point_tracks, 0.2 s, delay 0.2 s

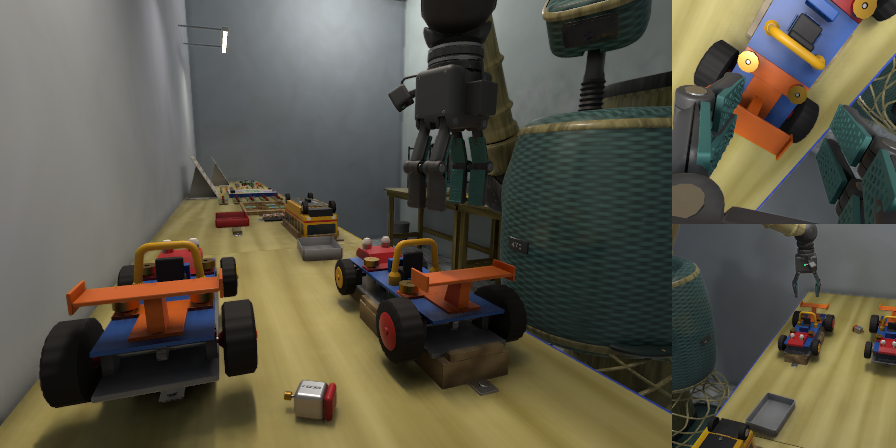R 142 -37 460, 0 98 18, 81 -11 57, 69. Camera 246, 0 -98 -18
0: (452.2, 94.9, 0.439)
1: (423.5, 196.3, 0.435)
2: (468.1, 192.0, 0.486)

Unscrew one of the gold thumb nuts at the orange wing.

0: (462.7, 153.1, 0.458)
1: (444.4, 248.6, 0.464)
2: (469.0, 243.0, 0.494)
